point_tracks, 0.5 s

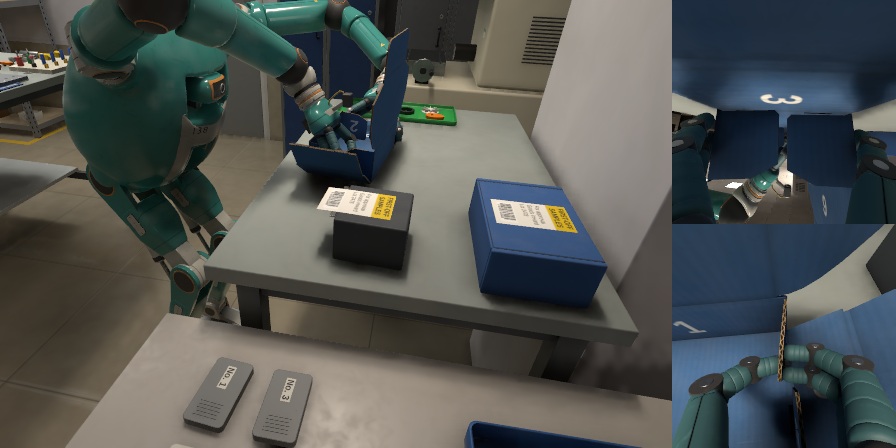R 35 -127 874, 54 80 24, -38 49 -79, 0, tips 0 -10 129, 12 7 131, -12 5 129. L 81 -235 1052, -34 86 -38, 92 23 -31, 126, tips 0 82 141, 12 -81 143, -12 -81 142. Base. Camera 1246, 3 -84 -54
0: (320.2, 114.3, 0.845)
1: (353.0, 161.5, 0.882)
2: (349.7, 165.0, 0.866)
3: (0.000, -0.010, 0.129)
4: (0.012, 0.007, 0.131)
5: (-0.012, 0.005, 0.129)
10: (380.5, 96.5, 1.097)
11: (394.3, 136.0, 1.029)
12: (340.3, 127.0, 1.074)
13: (0.000, 0.082, 0.141)
14: (0.012, -0.081, 0.143)
15: (-0.012, -0.081, 0.142)
base: (0.000, 0.000, 0.000)

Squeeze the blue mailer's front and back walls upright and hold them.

0: (320.2, 114.4, 0.846)
1: (353.0, 161.5, 0.883)
2: (349.8, 165.0, 0.867)
3: (0.000, -0.002, 0.124)
4: (0.012, -0.002, 0.125)
5: (-0.012, -0.001, 0.126)
10: (379.1, 96.7, 1.095)
11: (393.9, 136.2, 1.027)
12: (339.3, 127.6, 1.070)
13: (0.000, 0.101, 0.126)
14: (0.012, -0.101, 0.130)
15: (-0.012, -0.107, 0.123)
